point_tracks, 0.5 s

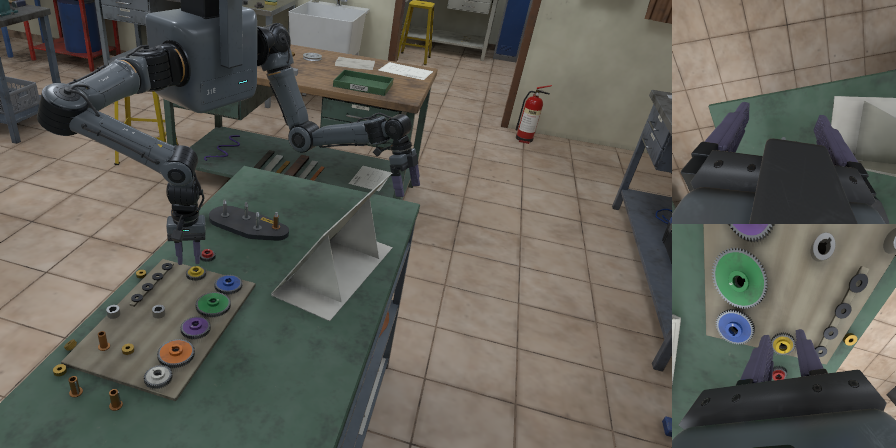R -397 92 1500, -8 84 54, -98 3 -20, 34. L 240 -122 1859, 19 92 34, -60 39 -70, 94. Base. Camera 1031, 8 -84 -54
0: (184.9, 219.7, 1.435)
1: (198.0, 256.6, 1.505)
2: (177.5, 257.5, 1.494)
10: (401.3, 152.1, 1.817)
11: (397.8, 192.6, 1.819)
12: (415.4, 180.9, 1.898)
base: (0.000, 0.000, 0.000)

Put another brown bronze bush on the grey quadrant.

0: (139.1, 245.4, 1.326)
1: (155.5, 284.0, 1.396)
2: (133.0, 285.2, 1.385)
